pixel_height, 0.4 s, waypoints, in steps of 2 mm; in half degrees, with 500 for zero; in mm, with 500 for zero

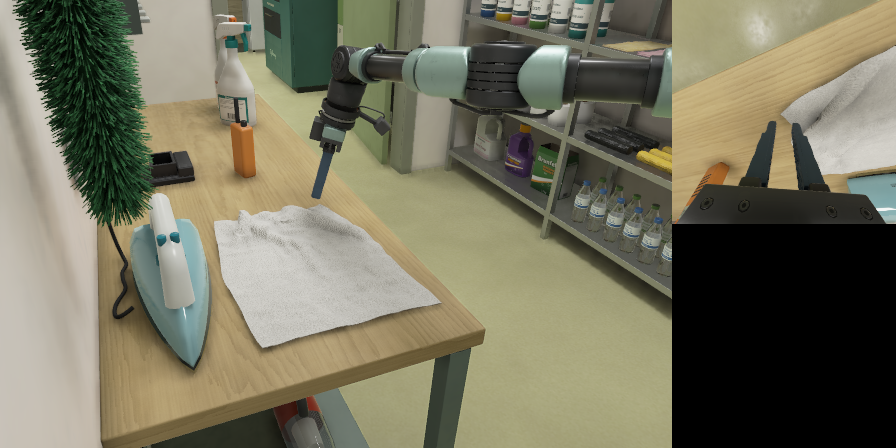R -32 442 916, -26 97 2, -7 0 -100, 22. Camera 1376, 0 49 87, 100 -1 0

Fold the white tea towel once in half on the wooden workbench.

R317202452500502500500
